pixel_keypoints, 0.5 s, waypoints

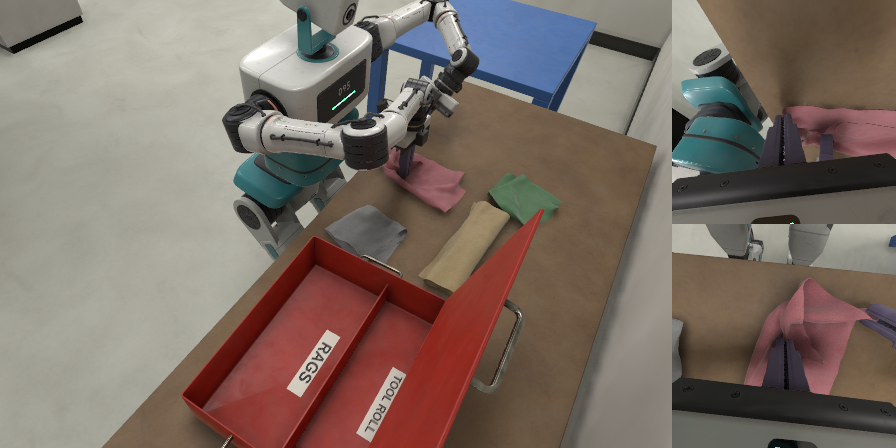R 194 -148 1294, 1 64 76, 60 -61 51, 2. L 203 -260 1356, -58 71 40, 71 68 -19, 3. Base. Camera 904, 1 -65 -76

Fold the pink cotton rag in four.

R571373497565424499567421495 L594318500571372499563363500 B500500500
